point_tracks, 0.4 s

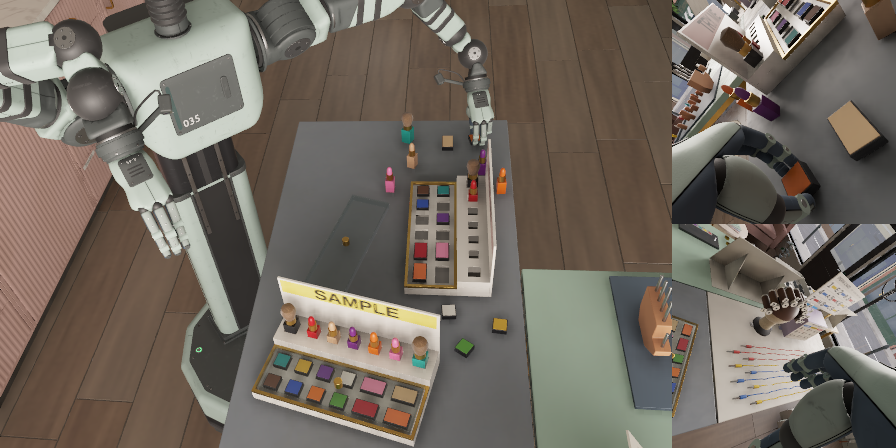R -239 0 960, 10 68 73, 52 58 -62, 81, tips 13 -10 103, 18 89 104, 3 90 105, -11 90 102. L 349 -219 1680, 10 68 72, -14 -71 69, 26, tips 12 -19 105, 20 -58 106, 6 -59 105, -9 -34 55. Base. Camera 1120, -10 -68 -72
0: (141.5, 159.9, 0.873)
1: (155.1, 202.9, 0.991)
2: (181.0, 244.1, 0.928)
3: (0.013, -0.010, 0.103)
4: (0.018, 0.089, 0.104)
5: (0.003, 0.090, 0.105)
6: (-0.011, 0.090, 0.102)
10: (476.9, 96.2, 1.593)
11: (471.9, 129.9, 1.696)
12: (477.1, 141.4, 1.664)
13: (0.012, -0.019, 0.105)
14: (0.020, -0.058, 0.106)
15: (0.006, -0.059, 0.105)
16: (-0.009, -0.034, 0.055)
base: (0.000, 0.000, 0.000)

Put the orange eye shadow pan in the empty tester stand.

0: (141.4, 159.8, 0.873)
1: (155.1, 202.9, 0.991)
2: (181.0, 244.0, 0.928)
10: (476.7, 96.2, 1.592)
11: (472.7, 131.9, 1.689)
12: (476.0, 139.1, 1.669)
13: (0.013, -0.031, 0.102)
14: (0.019, -0.052, 0.104)
15: (0.005, -0.055, 0.104)
16: (-0.009, -0.034, 0.053)
